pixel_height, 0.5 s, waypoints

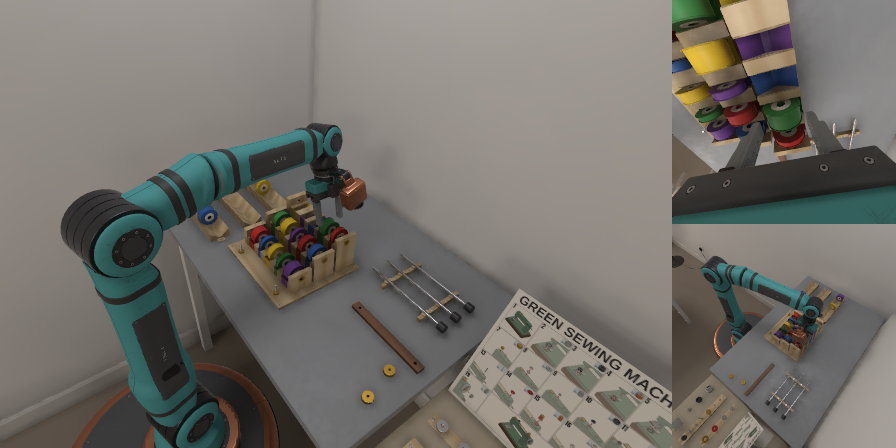R 22 669 907, 13 98 -16, 79 0 61, 61. Camera 811, 4 61 79, 100 -6 0

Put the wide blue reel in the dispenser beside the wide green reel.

R299199180500500500500
